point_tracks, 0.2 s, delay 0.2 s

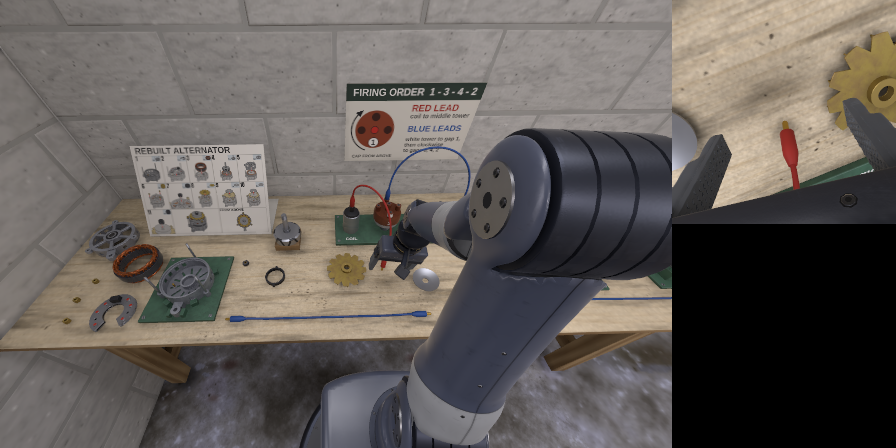R 147 119 693, -15 57 81, -99 -12 -10, 88. Base. Head -2 46. Camera 663, 0 -70 -72
0: (404.3, 244.0, 0.596)
1: (406.8, 267.8, 0.698)
2: (369.0, 264.0, 0.687)
base: (0.000, 0.000, 0.000)
head: (-0.039, 0.802)

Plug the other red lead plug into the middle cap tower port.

0: (403.3, 248.5, 0.611)
1: (398.2, 265.8, 0.719)
2: (375.0, 263.0, 0.712)
